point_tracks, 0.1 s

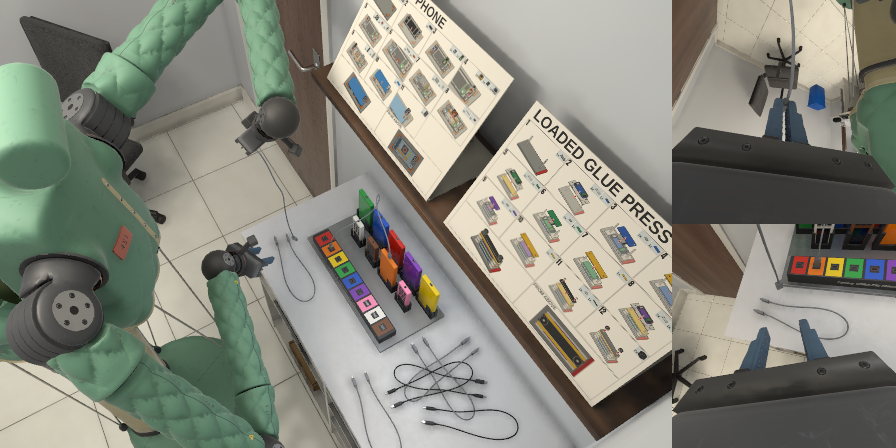R -213 93 1690, 46 -9 88, 78 51 -35, 42. L -216 -201 1398, -46 11 88, -62 67 -41, 6. Base. Camera 1625, -3 -54 -84
0: (237.9, 260.6, 1.583)
1: (255.0, 249.0, 1.700)
2: (270.5, 260.1, 1.679)
10: (263.6, 127.7, 1.292)
11: (242.4, 143.7, 1.392)
12: (249.7, 137.3, 1.403)
base: (0.000, 0.000, 0.000)

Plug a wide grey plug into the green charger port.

0: (237.8, 260.9, 1.583)
1: (254.9, 249.3, 1.700)
2: (270.4, 260.4, 1.678)
10: (263.2, 128.2, 1.291)
11: (242.9, 143.4, 1.392)
12: (248.6, 138.4, 1.400)
